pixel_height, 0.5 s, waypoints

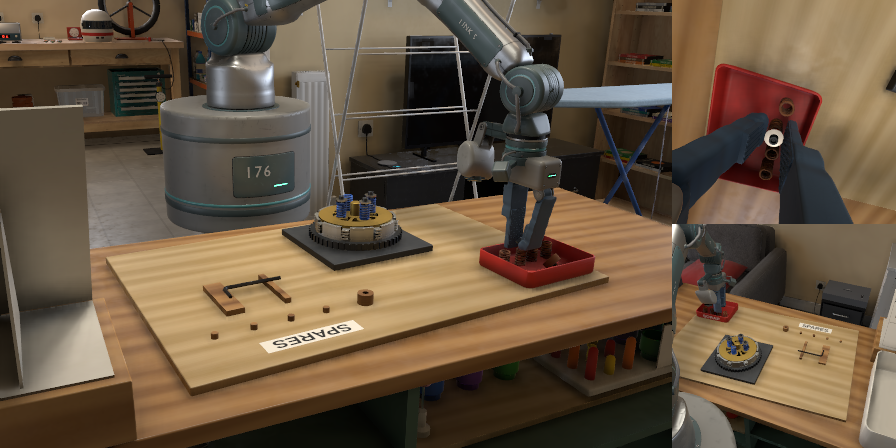R 304 374 1045, 0 100 0, -50 0 87, 20. Base. Camera 431, 0 32 95, 100 -1 0

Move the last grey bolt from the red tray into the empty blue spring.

R459203106500557499498 B500500500
